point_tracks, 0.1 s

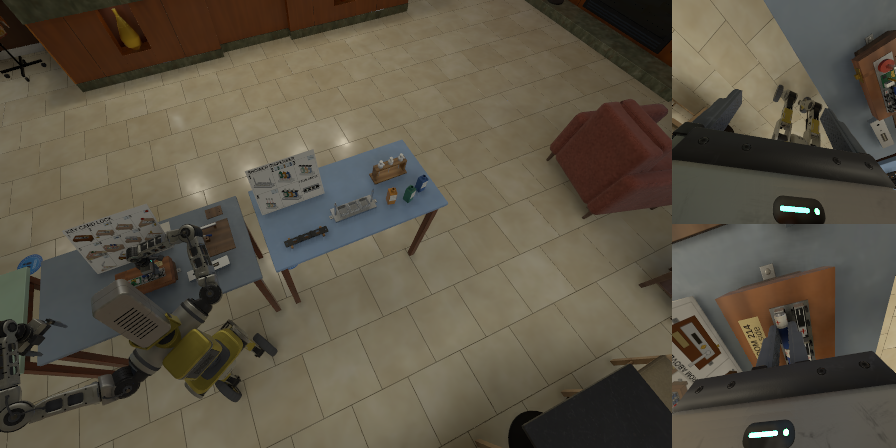R -950 245 1624, 0 48 87, 39 81 -45, 13. L -1157 469 1243, 0 48 87, 44 -79 43, 110. Base. Camera 1642, -1 -48 -87
0: (143.4, 260.6, 1.519)
1: (155.5, 266.4, 1.631)
2: (156.3, 271.8, 1.616)
10: (23.7, 333.5, 1.138)
11: (63.3, 323.7, 1.271)
12: (36.2, 354.1, 1.215)
base: (0.000, 0.000, 0.000)

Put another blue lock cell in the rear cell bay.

0: (143.4, 260.6, 1.519)
1: (155.4, 265.6, 1.633)
2: (156.4, 272.7, 1.614)
10: (23.7, 333.5, 1.138)
11: (63.2, 323.6, 1.272)
12: (36.2, 354.0, 1.215)
